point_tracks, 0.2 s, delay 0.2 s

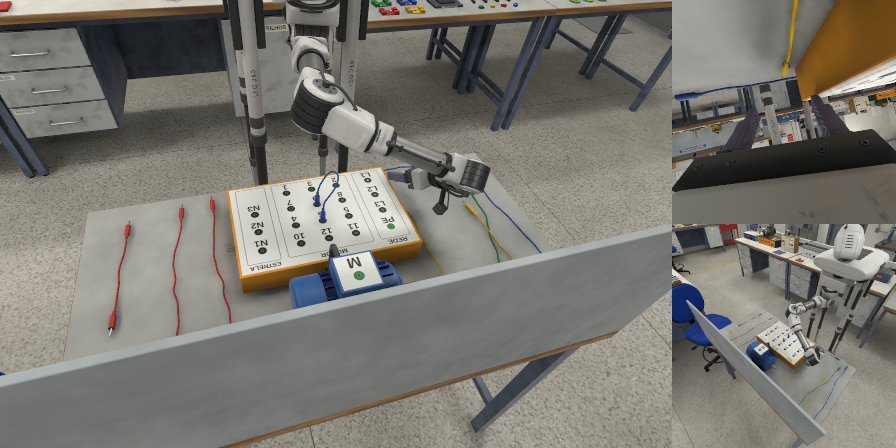R 179 -140 1045, -51 -17 84, -83 37 -42, 72. Base. Camera 746, 5 -67 -74
0: (435.8, 172.8, 0.944)
1: (415.8, 164.5, 1.065)
2: (389.4, 175.4, 1.026)
base: (0.000, 0.000, 0.000)

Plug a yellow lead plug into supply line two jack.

0: (434.3, 174.4, 0.957)
1: (416.2, 166.0, 1.076)
2: (392.1, 177.3, 1.048)
